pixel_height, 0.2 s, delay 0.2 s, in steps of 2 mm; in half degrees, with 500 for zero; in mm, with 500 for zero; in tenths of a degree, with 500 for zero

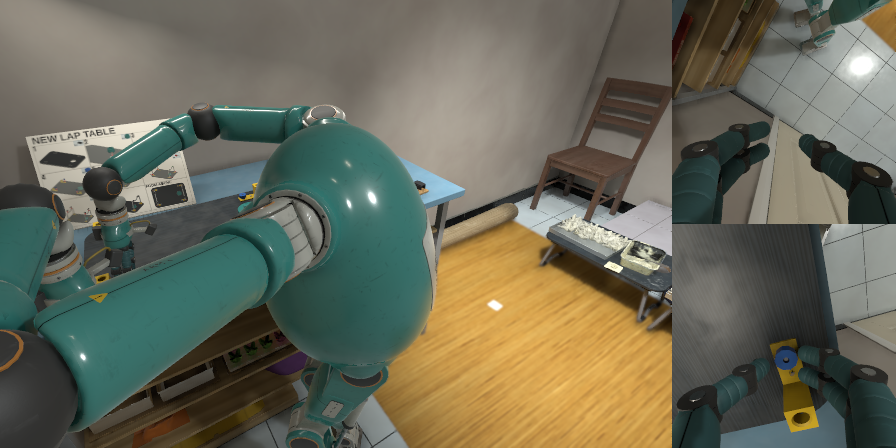R -512 566 678, -6 100 -4, 30 -2 -95, 27, tips 0 -22 146, 12 21 146, -12 21 147. L -372 450 370, 0 100 1, 88 1 -47, 27, tips 0 23 145, 12 -21 147, -12 -21 147. Base. Camera 1466, -1 54 84, 100 1 0

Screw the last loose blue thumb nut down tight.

R128271449507395505499t500500500i500500500m500500500 L098341508t500500500i500500500m500500500 B500500500
